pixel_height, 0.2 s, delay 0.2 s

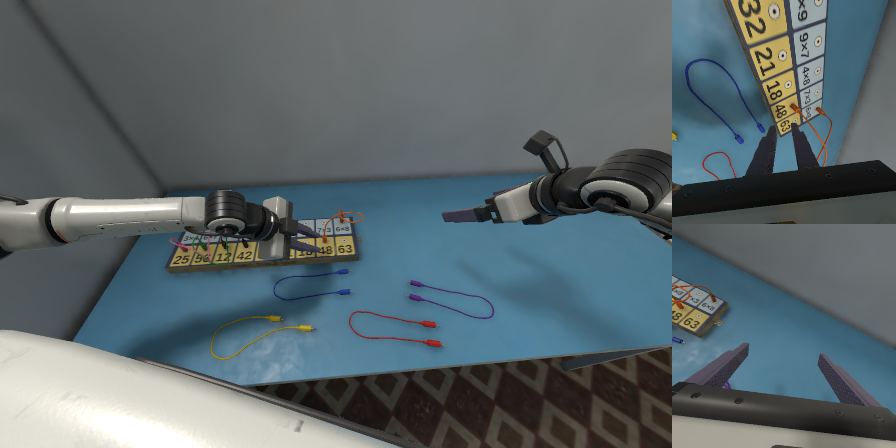R 322 361 381, -8 76 65, 93 -18 32, 128. L -58 475 361, 50 79 36, 0 -41 91, 27. Base. Head 14 48. Camera 588, 0 74 67, 100 0 0

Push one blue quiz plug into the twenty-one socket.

R473205227 L337258072466491454500 B500500500
